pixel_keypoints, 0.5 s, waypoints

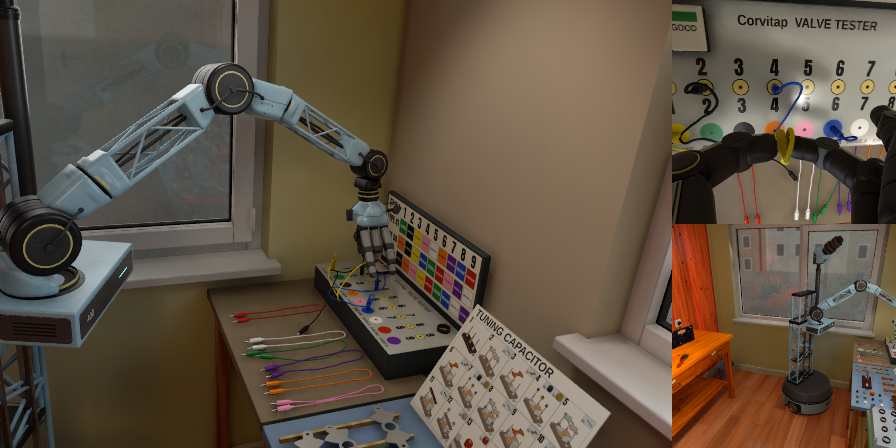R 93 100 1696, 1 96 27, 34 25 -90, 7, tips 0 -17 158, 30 95 176, 0 12 160, -30 103 173. Base. Camera 1631, 8 -93 -35

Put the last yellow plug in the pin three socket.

R533484526532540525537542533t500513492i500500500m500479487r500505497 B500500500
